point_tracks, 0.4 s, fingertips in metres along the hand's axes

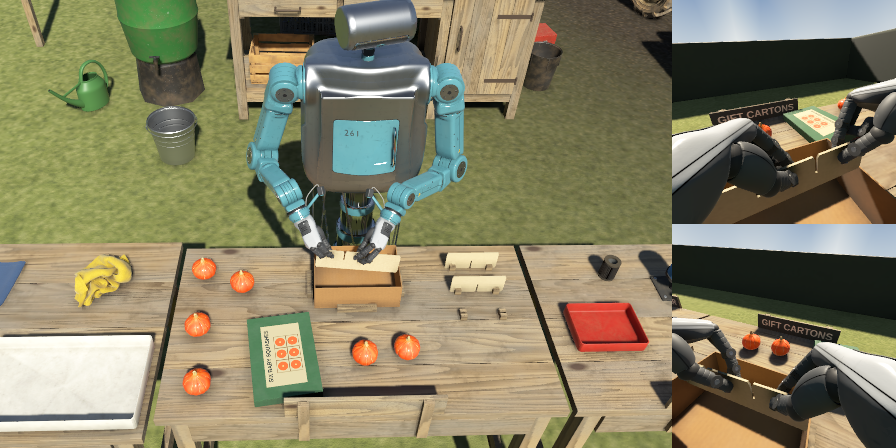R -17 88 1826, 56 59 59, 4 69 -72, 0, tips 15 40 124, 16 53 126, 6 45 63. L 67 95 1835, -63 62 48, -4 -64 77, 0, tips 15 -40 124, 21 -54 126, 4 -55 125. Base. Camera 1468, 2 -72 -69
0: (306.0, 229.1, 1.756)
1: (329.2, 250.1, 1.833)
2: (329.4, 254.9, 1.819)
3 thumb: (0.015, 0.040, 0.124)
4 index: (0.016, 0.053, 0.126)
5 middle: (0.006, 0.045, 0.063)
10: (383.9, 230.2, 1.778)
11: (357.2, 252.4, 1.842)
12: (357.6, 256.9, 1.827)
13 thumb: (0.015, -0.040, 0.124)
14 index: (0.021, -0.054, 0.126)
15 middle: (0.004, -0.055, 0.125)
base: (0.000, 0.000, 0.000)

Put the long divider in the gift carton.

0: (305.4, 229.2, 1.751)
1: (328.7, 250.2, 1.829)
2: (328.9, 255.1, 1.814)
3 thumb: (0.018, 0.053, 0.119)
4 index: (0.019, 0.039, 0.120)
10: (384.1, 229.3, 1.771)
11: (357.2, 251.5, 1.836)
12: (357.7, 256.1, 1.821)
13 thumb: (0.016, -0.053, 0.120)
14 index: (0.020, -0.044, 0.122)
15 middle: (0.004, -0.050, 0.123)
